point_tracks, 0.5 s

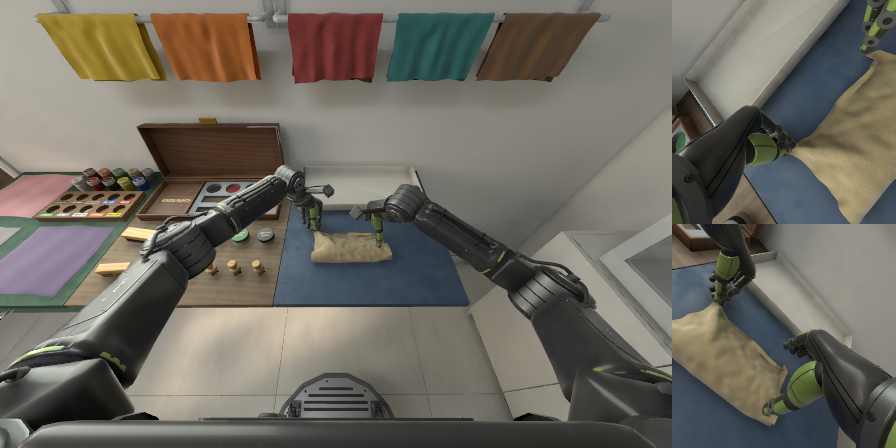R 114 17 683, 1 68 73, -19 -72 67, 92, tips 15 -7 124, 21 100 125, 4 100 125, -13 100 122, -28 100 105. L -71 11 762, 1 88 47, -32 45 -83, 0, tips 15 -48 124, 24 -49 125, 5 -45 125, -13 -47 122, -28 -49 109. Base. Head 0 49. Camera 1404, 0 -66 -75
0: (377.4, 198.8, 0.596)
1: (378.3, 243.0, 0.646)
2: (367.0, 216.0, 0.721)
3: (0.015, -0.007, 0.124)
4: (0.021, 0.100, 0.125)
5: (0.004, 0.100, 0.125)
6: (-0.013, 0.100, 0.122)
7: (-0.028, 0.100, 0.105)
10: (312.1, 193.0, 0.705)
11: (313.1, 227.7, 0.754)
12: (315.4, 224.9, 0.770)
13: (0.015, -0.048, 0.124)
14: (0.024, -0.049, 0.125)
15: (0.005, -0.045, 0.125)
16: (-0.013, -0.047, 0.122)
17: (-0.028, -0.049, 0.109)
base: (0.000, 0.000, 0.000)
head: (0.002, 0.850)

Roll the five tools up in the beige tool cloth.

0: (365.2, 207.0, 0.579)
1: (365.6, 250.5, 0.636)
2: (356.6, 220.9, 0.707)
6: (-0.013, 0.101, 0.122)
7: (-0.027, 0.101, 0.105)
10: (312.0, 193.0, 0.705)
11: (313.0, 227.6, 0.754)
12: (315.4, 224.9, 0.771)
13: (0.017, -0.066, 0.116)
14: (0.020, -0.037, 0.120)
15: (0.005, -0.041, 0.122)
